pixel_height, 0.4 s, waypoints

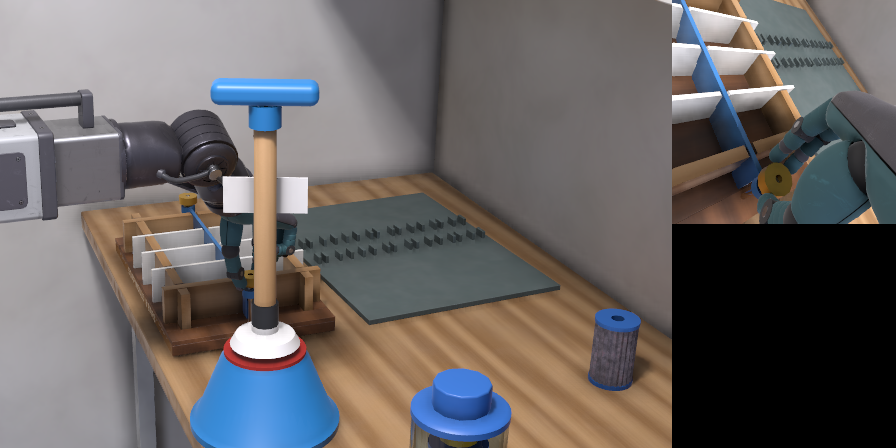R -94 590 1310, -1 100 0, 56 0 83, 27, tips 15 26 122, 24 69 123, 6 68 123, -9 31 78, -18 32 70. Base. Camera 683, 1 37 93, 100 -2 0

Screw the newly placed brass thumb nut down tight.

R251273092500509500496t500498500i500493500m500496500r500500500l500500500
